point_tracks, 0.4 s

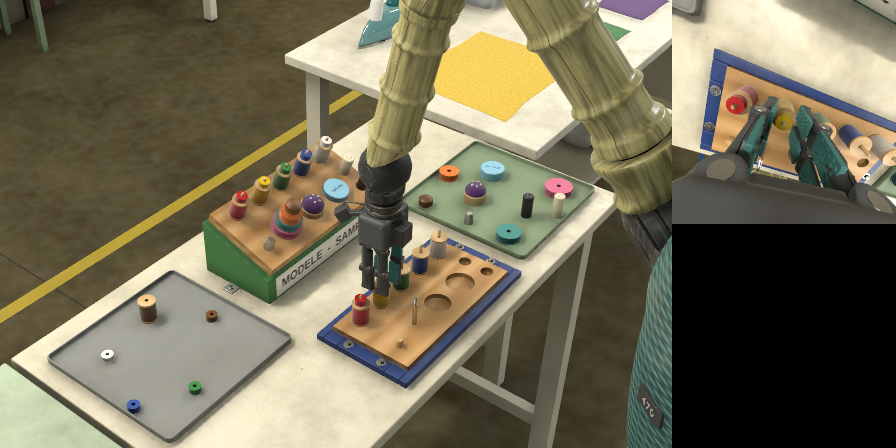R 80 93 1750, 0 80 60, 56 -50 66, 27. Base. Camera 1204, 0 -80 -60
0: (382.2, 221.0, 1.678)
1: (373.4, 283.2, 1.735)
2: (387.5, 268.9, 1.766)
base: (0.000, 0.000, 0.000)

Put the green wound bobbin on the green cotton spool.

0: (378.2, 212.6, 1.661)
1: (369.2, 275.6, 1.717)
2: (383.6, 261.3, 1.749)
